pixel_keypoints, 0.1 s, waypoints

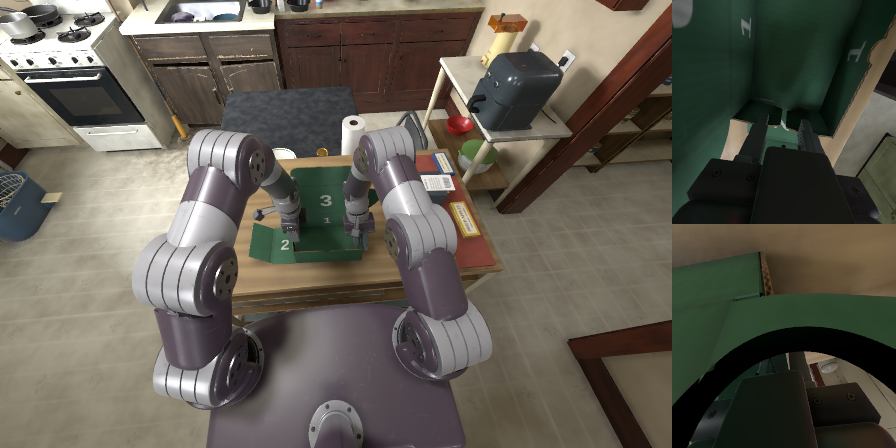R 86 75 873, 13 78 61, 99 -13 -5, 18. L -135 25 839, 0 52 86, 6 86 -51, 44. Base. Head -6 58. Camera 1714, 0 -53 -85

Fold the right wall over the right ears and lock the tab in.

R520493504523534502527533502 L453480507458525502459497509 B500500500 E504499
